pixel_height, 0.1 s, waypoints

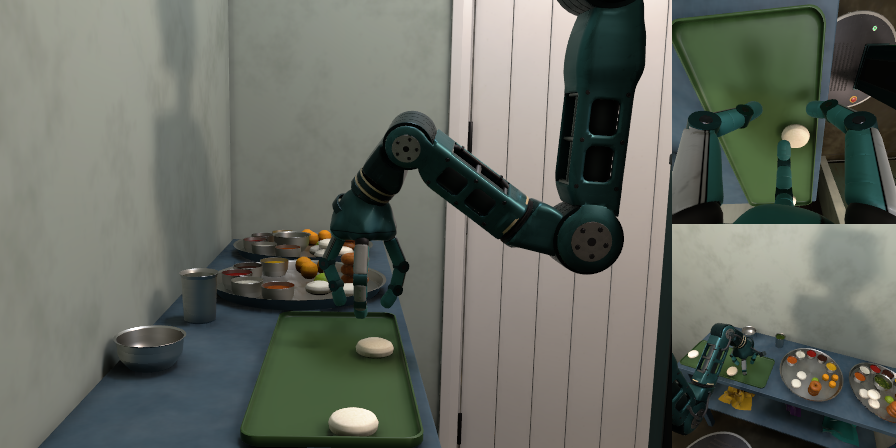R 40 260 978, 0 100 1, 81 1 -58, 60, tips 0 -38 152, 33 19 152, -33 19 152. Base. Camera 323, 0 15 99, 100 -1 0

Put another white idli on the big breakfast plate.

R371310060499465500499t500500500i500501500m500500500 B501500500
